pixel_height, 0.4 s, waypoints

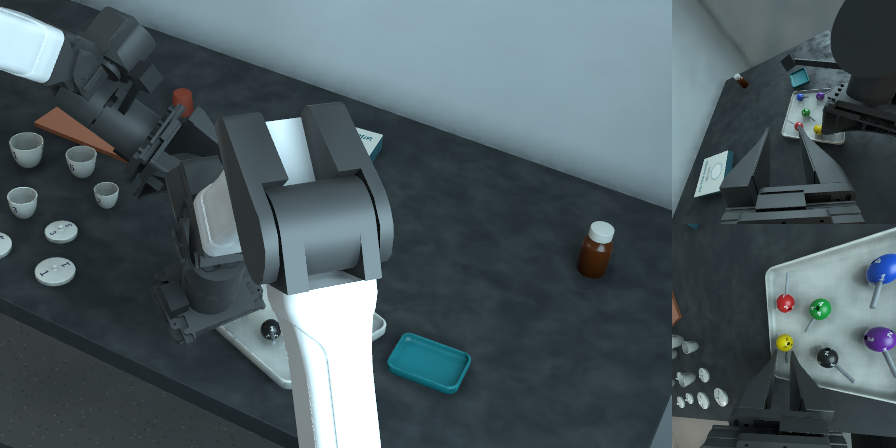R -39 826 916, -11 87 49, 48 47 -74, 18. L -63 707 982, 84 50 -22, -43 35 -83, 38. Camera 852, 5 61 79, 100 -8 0

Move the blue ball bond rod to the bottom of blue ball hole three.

R240300028499500500500 L224173146500500500499
